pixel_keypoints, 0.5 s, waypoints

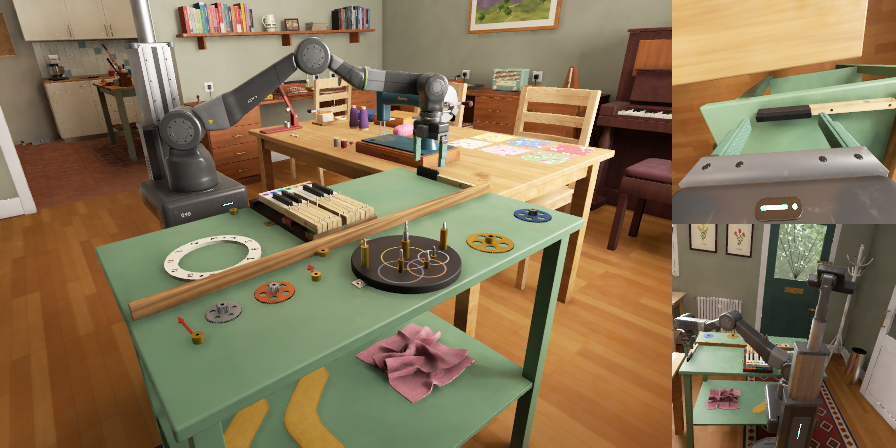R 297 -205 1332, 4 92 39, 54 31 -78, 98. Base. Camera 410, -4 -92 -39

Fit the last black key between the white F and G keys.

R592358508 B500500500
